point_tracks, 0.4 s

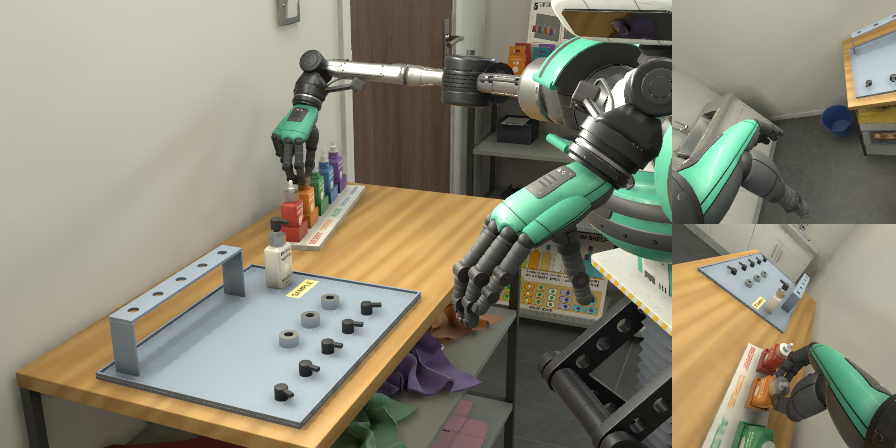R -65 -97 1785, 4 94 35, -45 33 -83, 22, tips 15 28 124, 24 64 125, 7 66 125, -10 43 56, -22 41 51. L 177 71 841, 3 94 34, 99 -8 13, 96, tips 15 12 123, 21 -106 124, 4 -106 125, -13 -107 122, -28 -104 102. Base. Camera 636, -3 -94 -34
0: (299.0, 115.4, 1.744)
1: (307.4, 171.4, 1.803)
2: (297.1, 177.4, 1.768)
3: (0.015, 0.028, 0.124)
4: (0.024, 0.064, 0.125)
5: (0.007, 0.066, 0.125)
6: (-0.010, 0.043, 0.056)
7: (-0.022, 0.041, 0.051)
10: (529.3, 175.9, 0.800)
11: (582.6, 292.4, 0.849)
12: (464.0, 304.1, 0.834)
13: (0.015, 0.012, 0.123)
14: (0.021, -0.106, 0.124)
15: (0.004, -0.106, 0.125)
16: (-0.013, -0.107, 0.122)
17: (-0.028, -0.104, 0.102)
base: (0.000, 0.000, 0.000)

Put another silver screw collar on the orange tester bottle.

0: (298.9, 115.5, 1.745)
1: (307.9, 173.0, 1.794)
2: (296.8, 175.9, 1.779)
3: (0.016, 0.042, 0.120)
4: (0.023, 0.059, 0.123)
5: (0.007, 0.058, 0.122)
6: (-0.011, 0.044, 0.055)
7: (-0.021, 0.041, 0.051)
10: (528.8, 176.0, 0.800)
11: (582.2, 292.4, 0.849)
12: (463.6, 304.2, 0.834)
